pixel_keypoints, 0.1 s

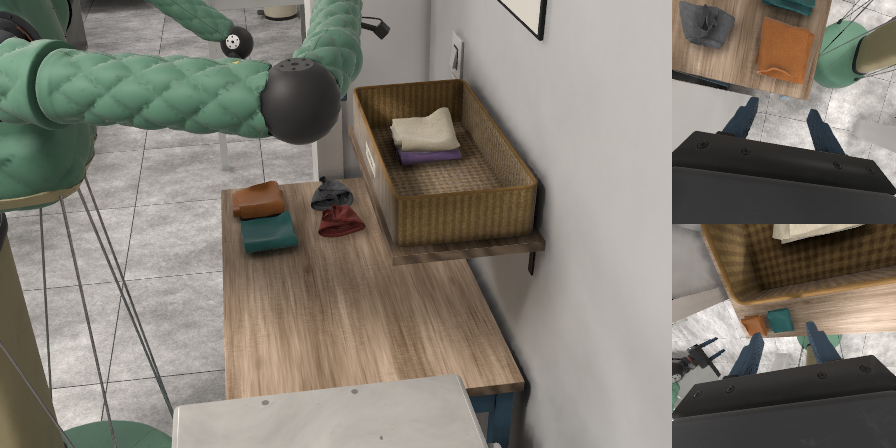R 6 -285 1706, 0 72 70, 16 69 -71, 60. L -244 -274 2226, 9 99 11, -99 10 -10, 68. Base. Camera 1871, -3 -85 -52

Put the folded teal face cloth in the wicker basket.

R486231512483289511489322512 L404279500 B500500500
